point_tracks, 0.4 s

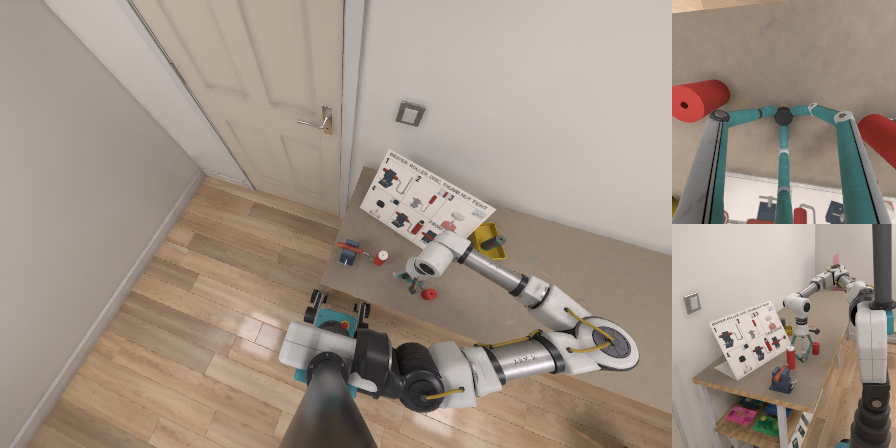R 284 211 917, 1 37 93, -58 -76 30, 25, tips 0 -19 200, 16 9 199, -16 9 199. Base. Camera 945, -1 -36 -93
0: (413.7, 269.4, 0.805)
1: (408.0, 279.2, 0.910)
2: (400.6, 270.2, 0.924)
3: (0.000, -0.019, 0.200)
4: (0.016, 0.009, 0.199)
5: (-0.016, 0.009, 0.199)
base: (0.000, 0.000, 0.000)

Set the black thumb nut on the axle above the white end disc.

0: (414.4, 269.0, 0.796)
1: (407.0, 276.8, 0.904)
2: (402.5, 271.3, 0.912)
3: (0.000, -0.005, 0.195)
4: (-0.002, -0.002, 0.192)
5: (0.002, -0.001, 0.192)
